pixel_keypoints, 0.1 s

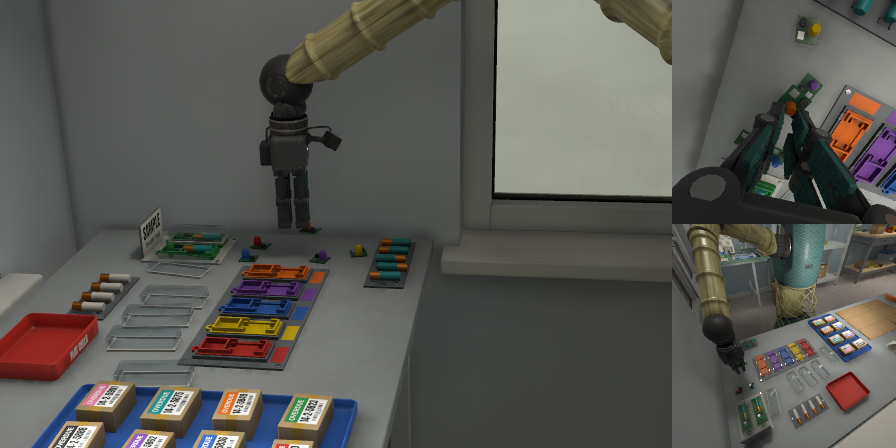R -71 -14 1707, 4 94 35, -5 35 -93, 12. Base. Camera 655, -4 -94 -35

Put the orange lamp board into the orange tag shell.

R427399473432499471432506477
